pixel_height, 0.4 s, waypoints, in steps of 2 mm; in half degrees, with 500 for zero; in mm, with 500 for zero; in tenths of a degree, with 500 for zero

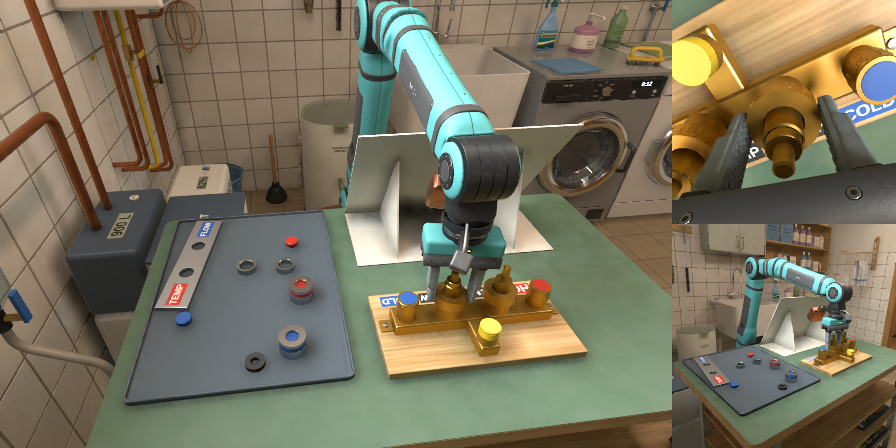R 183 479 483, 0 100 0, -100 0 8, 52. Base. Camera 1392, 0 58 82, 100 0 0

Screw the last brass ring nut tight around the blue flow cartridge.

R450292456499582500490 B500500500
